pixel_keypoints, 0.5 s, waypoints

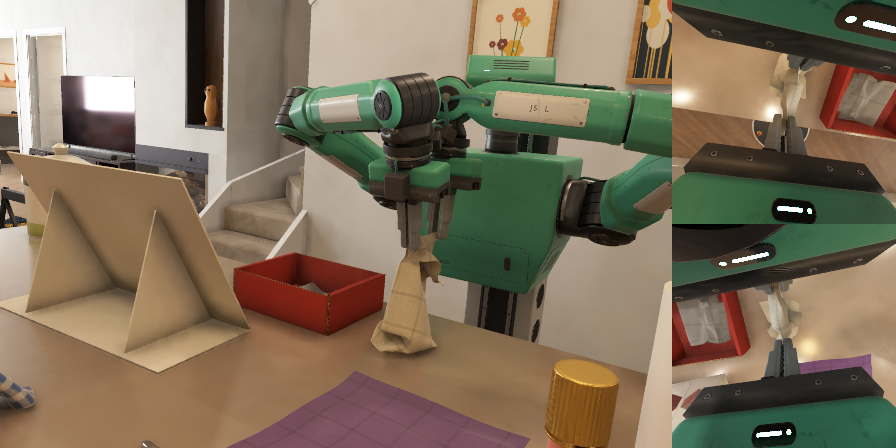R 113 23 848, 8 93 37, 81 16 -56, 3. L 166 11 913, -8 98 16, -81 -16 56, 9. Base. Camera 1286, 6 -98 -20

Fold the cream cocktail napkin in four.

R590441481587553480597556483 L626428482611536481624541483 B500500500
